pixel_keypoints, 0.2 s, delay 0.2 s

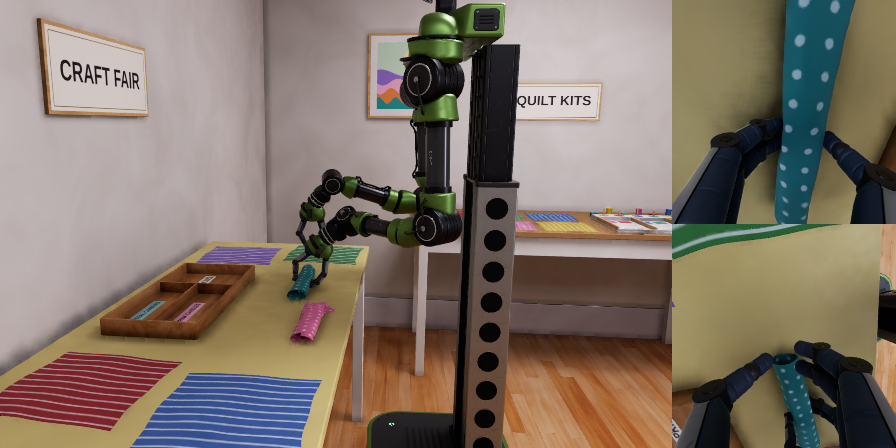R -82 74 1935, 0 98 18, 97 5 -23, 22, tips 0 -20 145, 12 20 147, -12 19 146. L -83 183 1776, -26 95 19, -96 -28 5, 40, tips 0 49 145, 12 -9 147, -12 -8 148. Base. Camera 1326, 1 -98 -18

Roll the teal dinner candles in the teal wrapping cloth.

R476479500t500500500i500499500m500499500 L475529501467583501481584500t500487499i500509496m500512495 B500500500
